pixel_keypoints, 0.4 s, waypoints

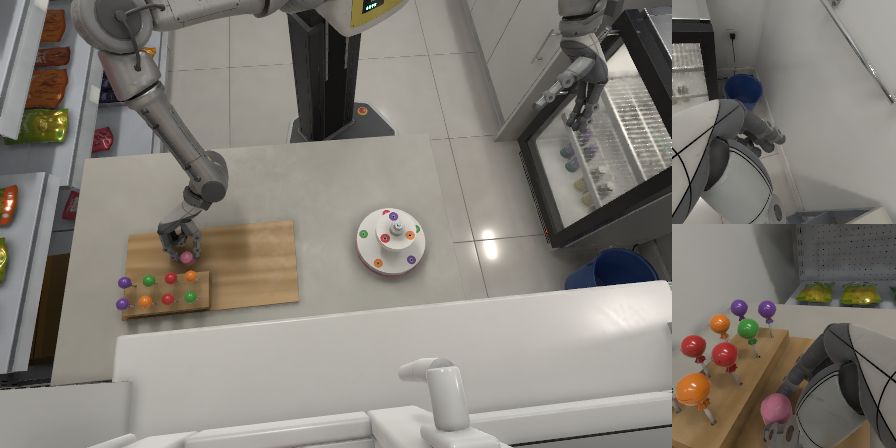R -374 80 937, 9 87 48, -99 15 -8, 13, tips 15 28 133, 18 67 135, 7 47 75, -11 44 68. L 449 -216 747, -37 86 37, -89 -20 -41, 104, tips 9 10 133, 25 -112 135, 6 -113 135, -11 -113 131. Base. Camera 950, 2 -36 -93

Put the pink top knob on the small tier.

R357470473376535474367537475t504533488i504469485m500500495r500501496 L761245500703321500743351500 B500500500
